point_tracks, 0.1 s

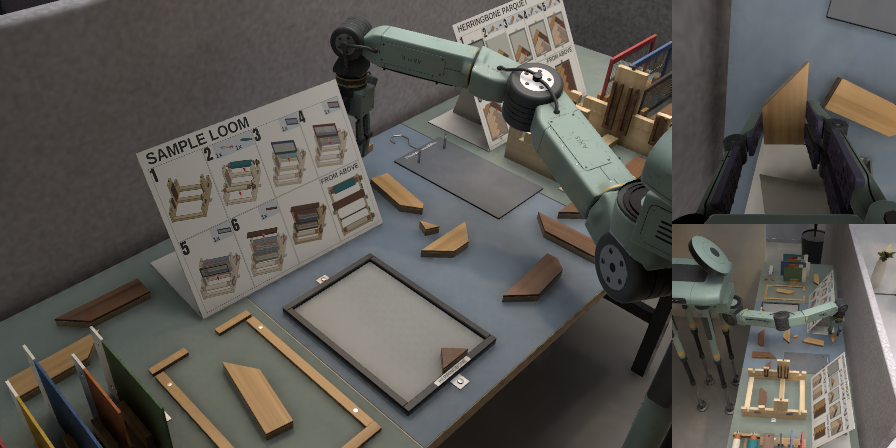R 31 -167 1480, 0 79 62, 82 36 -45, 43. Base. Camera 1677, 0 -79 -62
0: (350.1, 95.2, 1.406)
1: (337.2, 141.0, 1.494)
2: (361.4, 149.9, 1.465)
base: (0.000, 0.000, 0.000)

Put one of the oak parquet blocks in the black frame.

0: (357.3, 90.7, 1.381)
1: (345.4, 139.0, 1.465)
2: (367.9, 145.0, 1.445)
